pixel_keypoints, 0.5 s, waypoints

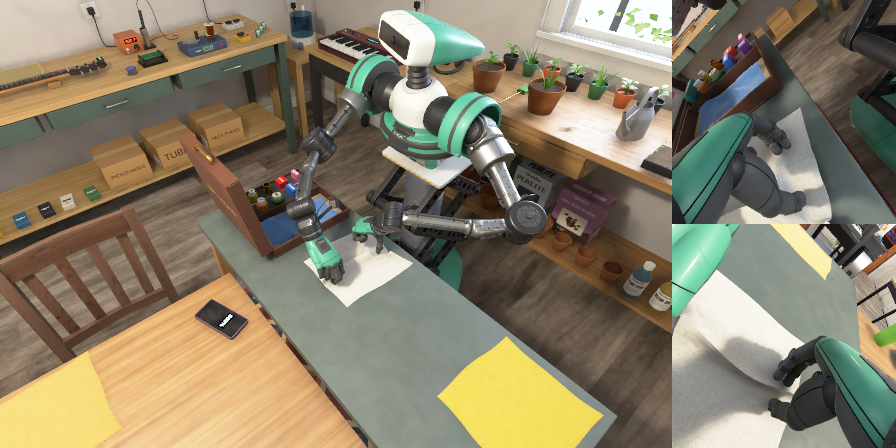R -14 148 1193, 2 73 68, 63 52 -58, 22, tips 15 28 124, 24 65 126, 6 65 125, -9 40 66, -22 39 59. L 107 61 1280, 4 73 69, 62 52 -59, 53, tips 15 -9 124, 23 -77 125, 6 -77 125, -10 -40 65, -21 -39 59. Base. Camera 1717, -4 -73 -68

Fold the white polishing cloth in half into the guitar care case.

R493532501489566503500582499t500501500i500501500m500500500r500500500l500500500 L533485502538534508527520498t501486500i500508500m500509500r500500495l500499495 B500500500
